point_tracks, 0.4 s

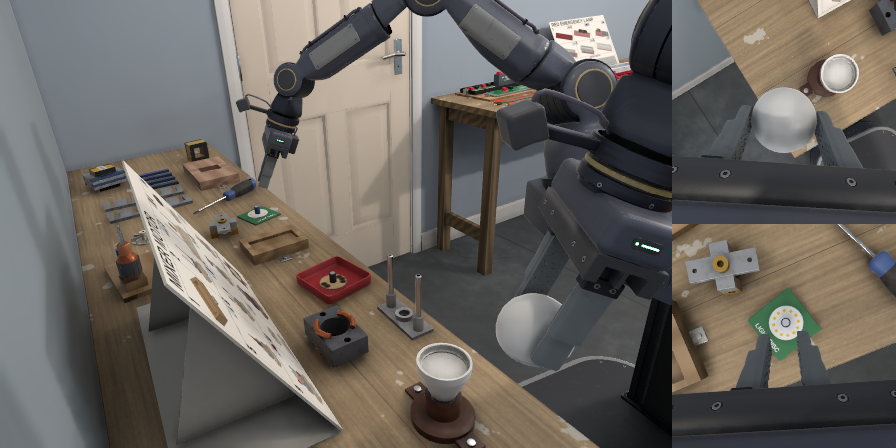R -159 -98 1074, -33 88 33, -19 -41 89, 24. L 162 79 387, -28 85 45, 12 -44 89, 58. Camera 449, -7 -90 -43
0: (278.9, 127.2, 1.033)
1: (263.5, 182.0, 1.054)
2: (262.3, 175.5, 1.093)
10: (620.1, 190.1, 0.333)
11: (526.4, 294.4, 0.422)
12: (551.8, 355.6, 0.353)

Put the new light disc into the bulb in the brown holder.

0: (276.0, 141.4, 1.045)
1: (260.9, 195.3, 1.066)
2: (259.8, 188.4, 1.105)
10: (620.3, 190.3, 0.333)
11: (527.3, 296.3, 0.419)
12: (550.6, 352.8, 0.355)
